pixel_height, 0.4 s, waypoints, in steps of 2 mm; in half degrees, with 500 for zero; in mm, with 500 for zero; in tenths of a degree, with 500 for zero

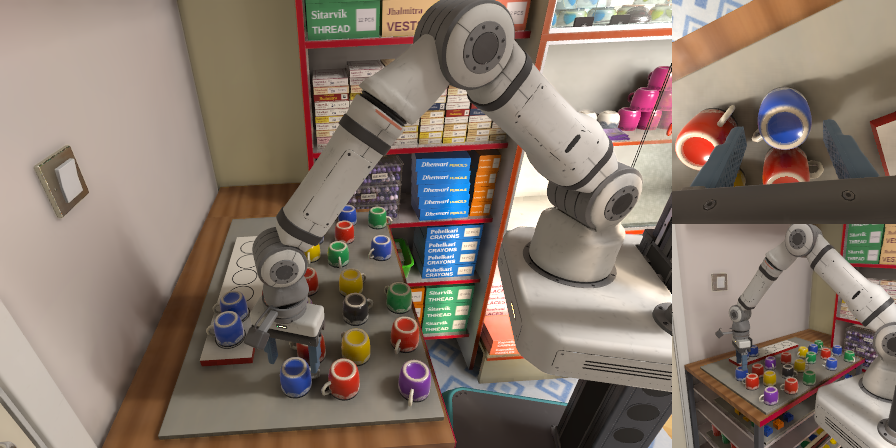R -95 560 457, 0 100 0, -96 0 27, 68. Base. Camera 1441, -2 53 85, 100 4 0

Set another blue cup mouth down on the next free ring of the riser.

R294369427500499499500 B500500500
